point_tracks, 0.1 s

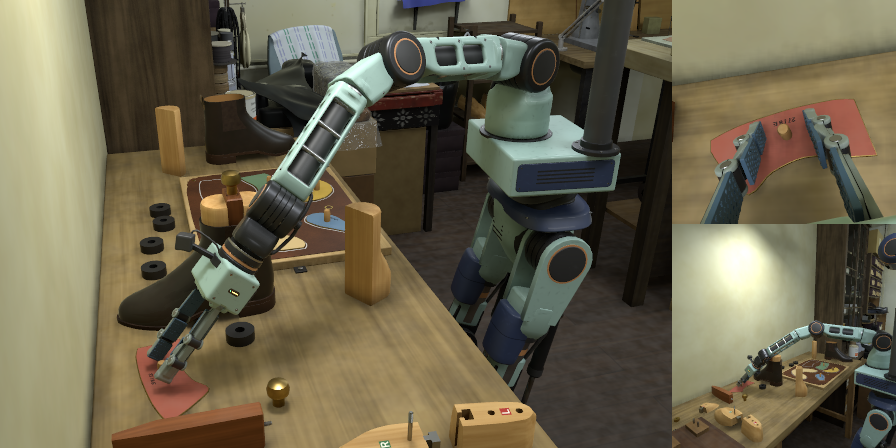R -257 202 1044, -60 80 7, -41 -38 83, 48. Base. Camera 658, 0 -91 -42
0: (211.6, 293.8, 1.036)
1: (169.6, 369.1, 1.016)
2: (160.3, 344.8, 1.072)
base: (0.000, 0.000, 0.000)

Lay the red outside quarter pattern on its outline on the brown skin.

0: (211.5, 293.5, 1.036)
1: (166.9, 361.6, 1.032)
2: (162.9, 351.7, 1.055)
